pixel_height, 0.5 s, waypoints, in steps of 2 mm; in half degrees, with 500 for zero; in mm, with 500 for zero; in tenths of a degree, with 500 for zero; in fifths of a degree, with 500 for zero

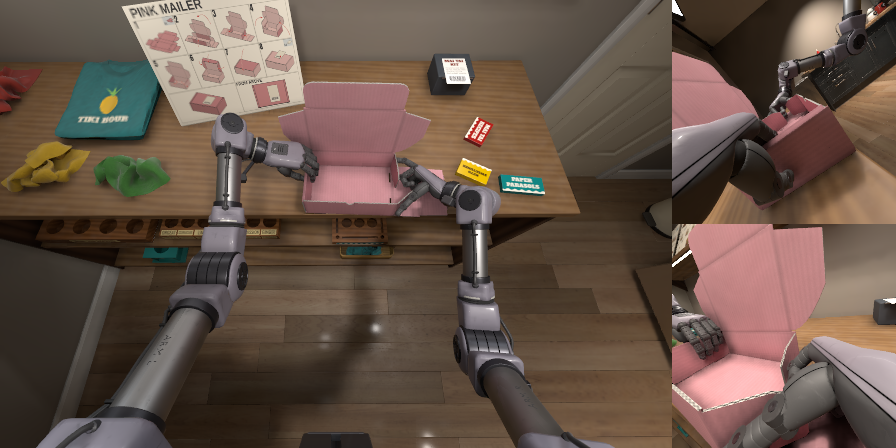R 169 643 359, -74 67 -2, -17 -16 97, 96, tips 47 -31 111, 22 42 64, 5 136 116, -11 37 58, -27 36 55. L -82 626 383, 41 91 -2, -91 41 3, 7, tips 15 -39 121, 22 -61 124, 5 -62 123, -12 -63 121, -32 -67 109. Base. Head 0 69. Camera 1526, 0 93 36, 100 0 0

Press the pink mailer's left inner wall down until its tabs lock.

R394188441500500500500t500499500i500500500m500498503r500500500l500500500 L308179446501499514493t503484494i500511496m500508496r500503499l499504499 B500500500
